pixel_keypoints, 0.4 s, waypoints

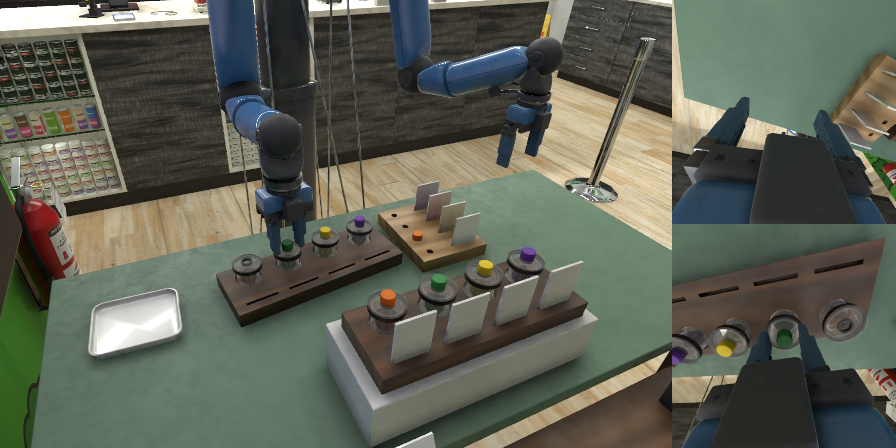R -95 37 873, -1 82 57, -86 29 -42, 40. L 425 -160 1046, -1 83 56, -83 31 -47, 94. Base. Camera 1466, 1 -83 -56

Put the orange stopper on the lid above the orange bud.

R448433489 L692322500 B500500500
